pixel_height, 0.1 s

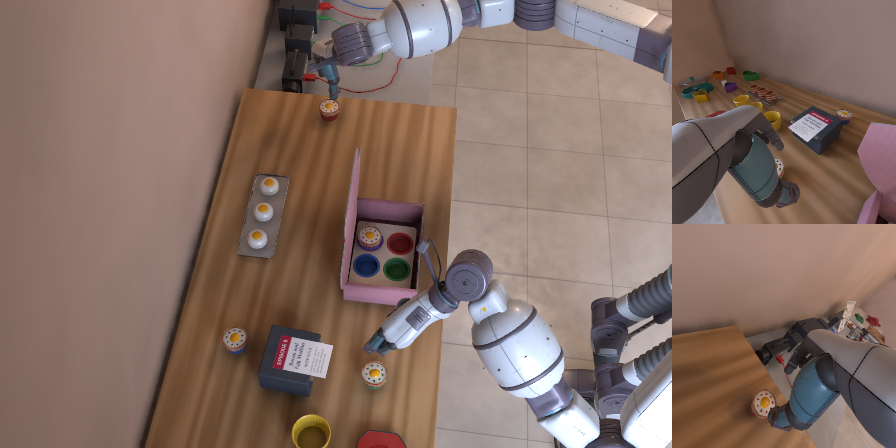R -35 1457 1414, 1 100 0, -37 1 93, 41, tips 22 16 154, 21 100 155, 9 54 93. L 81 1453 696, -34 91 25, 60 1 80, 41, tips 21 -16 153, 21 -100 155, 8 -54 93. Base. Camera 1582, -1 83 55, 100 1 0

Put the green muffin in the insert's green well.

R327081125500500500501t501500500i500500500m500500499 L381356127496501494501t500500500i500500500m500499500 B500500500
